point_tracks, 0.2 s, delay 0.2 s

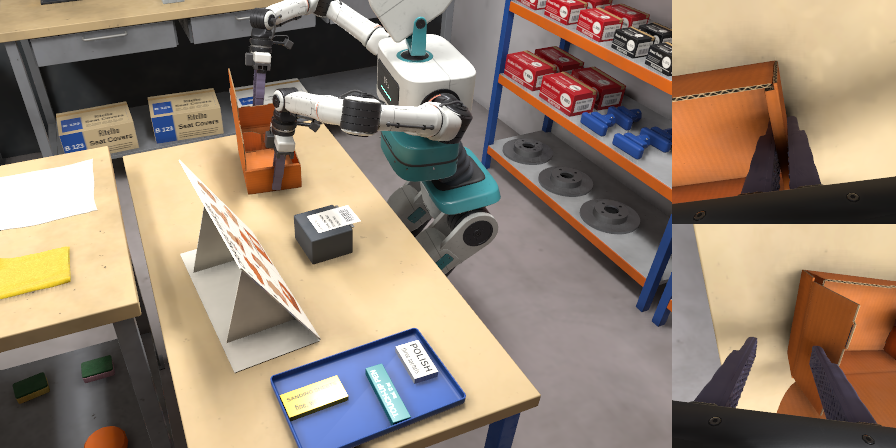R -242 -364 1923, -10 94 33, 22 35 -91, 63. L -170 -115 1767, -17 81 56, 23 58 -78, 9. Base. Camera 1790, -1 -80 -60
0: (259.1, 66.0, 1.883)
1: (255.5, 103.2, 1.961)
2: (258.3, 107.9, 1.886)
10: (280.1, 145.6, 1.700)
11: (276.0, 185.4, 1.756)
12: (274.4, 180.1, 1.778)
base: (0.000, 0.000, 0.000)

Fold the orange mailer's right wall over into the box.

0: (262.3, 76.8, 1.851)
1: (258.3, 113.5, 1.932)
2: (261.5, 119.6, 1.858)
10: (279.9, 145.7, 1.701)
11: (275.6, 184.8, 1.760)
12: (274.5, 181.1, 1.776)
